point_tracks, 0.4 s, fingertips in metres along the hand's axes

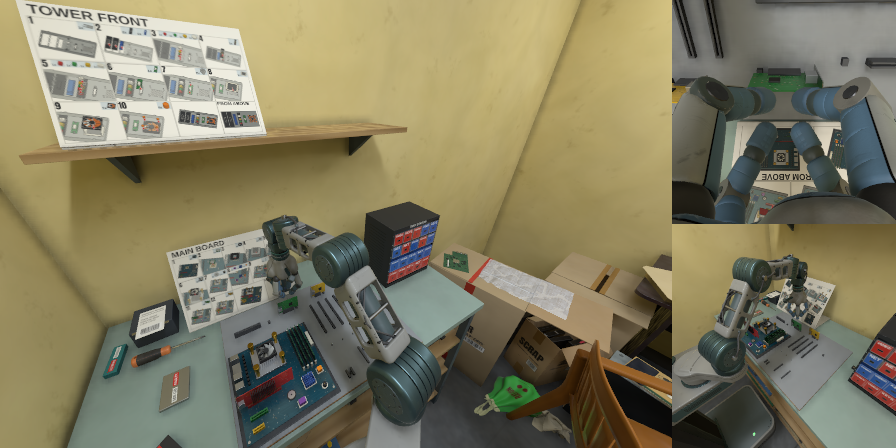R -187 241 828, -2 86 51, -97 -15 21, 26, tips 0 -23 157, 22 0 157, 0 22 157, -22 0 157. Base. Camera 739, 0 -88 -48
0: (280.9, 263.4, 0.766)
1: (290.1, 289.5, 0.823)
2: (278.6, 287.0, 0.832)
3 thumb: (0.000, -0.023, 0.157)
4 index: (0.022, 0.000, 0.157)
5 middle: (0.000, 0.022, 0.157)
6 ring: (-0.022, 0.000, 0.157)
base: (0.000, 0.000, 0.000)

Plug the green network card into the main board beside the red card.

0: (282.8, 273.2, 0.786)
1: (291.6, 298.1, 0.843)
2: (280.4, 295.4, 0.853)
3 thumb: (0.000, -0.022, 0.158)
5 middle: (0.000, 0.023, 0.158)
6 ring: (-0.023, 0.000, 0.157)
